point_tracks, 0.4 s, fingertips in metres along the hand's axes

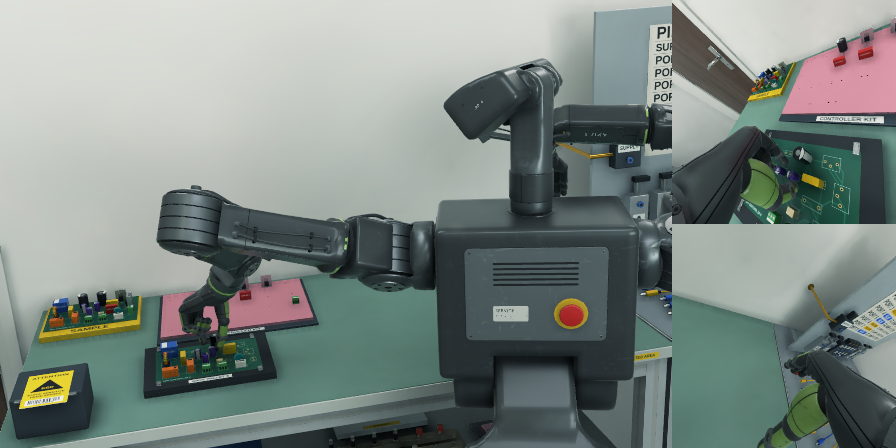R 407 -33 1694, 7 95 30, 40 -30 86, 96, tips 15 -12 123, 21 106 124, 4 106 125, -13 107 122, -28 104 102. L -243 227 1630, 4 95 30, 83 13 -54, 13, tips 15 -27 125, 15 -67 126, 7 -43 73, -9 -40 66, -21 -40 59. Base. Camera 1559, -7 -95 -30
0: (536.4, 148.5, 1.658)
1: (530.5, 215.0, 1.643)
2: (541.6, 198.6, 1.744)
3 thumb: (0.015, -0.012, 0.123)
4 index: (0.021, 0.106, 0.124)
5 middle: (0.004, 0.106, 0.125)
6 ring: (-0.013, 0.107, 0.122)
7 little: (-0.028, 0.104, 0.102)
10: (204.5, 281.9, 1.595)
11: (216.4, 341.2, 1.622)
12: (203.8, 337.7, 1.639)
13 thumb: (0.015, -0.027, 0.125)
14 index: (0.015, -0.067, 0.126)
15 middle: (0.007, -0.043, 0.073)
16 ring: (-0.009, -0.040, 0.066)
17 little: (-0.021, -0.040, 0.059)
base: (0.000, 0.000, 0.000)

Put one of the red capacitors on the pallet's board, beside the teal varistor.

0: (536.7, 148.3, 1.656)
1: (530.8, 214.9, 1.642)
2: (541.9, 198.5, 1.743)
10: (210.2, 255.5, 1.648)
11: (222.8, 312.8, 1.676)
12: (209.1, 310.9, 1.689)
13 thumb: (0.015, -0.028, 0.124)
14 index: (0.015, -0.066, 0.126)
15 middle: (0.006, -0.043, 0.074)
16 ring: (-0.010, -0.040, 0.066)
17 little: (-0.021, -0.039, 0.058)
